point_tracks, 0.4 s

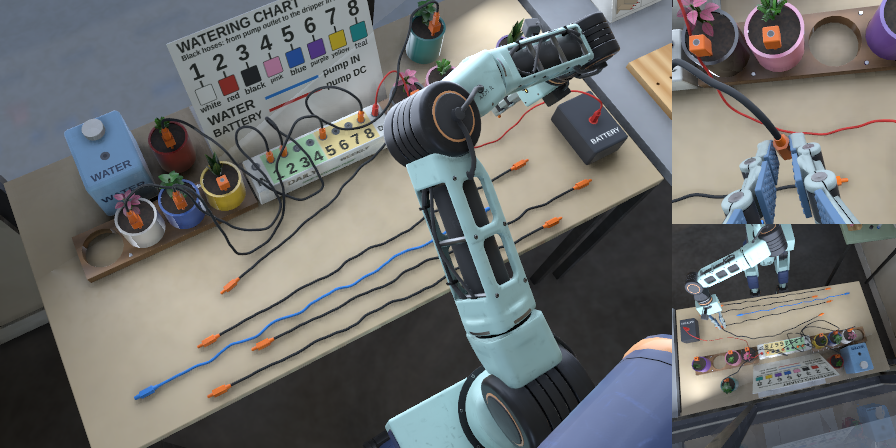R 326 -234 1193, -20 14 97, 80 -56 24, 13. Base. Camera 1200, -1 -40 -92
0: (534.2, 80.1, 1.077)
1: (496.3, 107.2, 1.189)
2: (508.8, 98.4, 1.197)
base: (0.000, 0.000, 0.000)

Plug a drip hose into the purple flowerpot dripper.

0: (550.0, 82.2, 1.096)
1: (519.4, 78.3, 1.210)
2: (529.3, 77.0, 1.211)
